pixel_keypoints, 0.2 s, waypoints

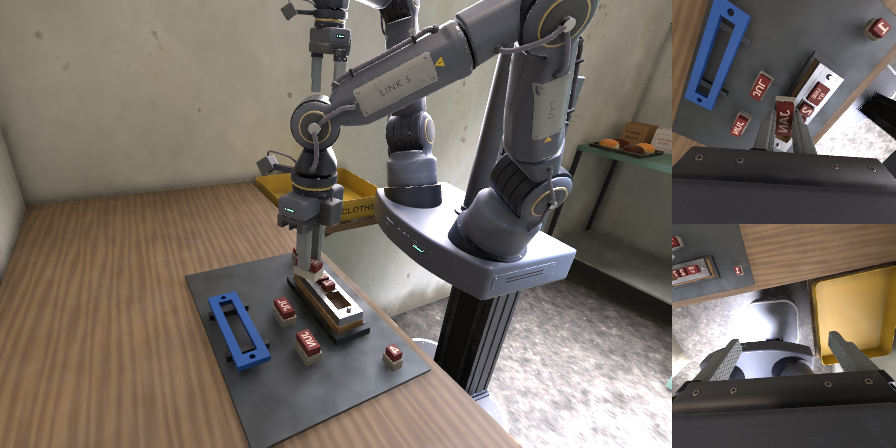R -22 -294 818, -7 90 43, -41 -42 81, 110. L -44 58 619, -8 90 43, 54 -32 78, 19. Camera 1295, 7 -90 -43

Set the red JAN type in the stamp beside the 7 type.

R493208501501305501479294501 L501458475501558464492563493
